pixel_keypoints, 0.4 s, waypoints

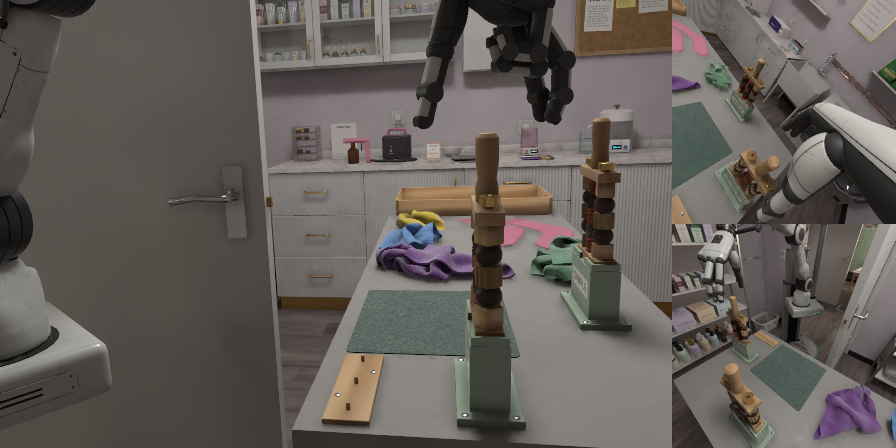R 183 -136 685, 4 98 20, 97 -9 23, 136, tips 21 -16 175, 34 148 177, 8 147 178, -14 57 94, -30 55 84. Base. Camera 1187, -5 -98 -20

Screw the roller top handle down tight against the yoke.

R651176500596337503701329498t500513501i500486501m500490500r500500500l500501499 B499500500
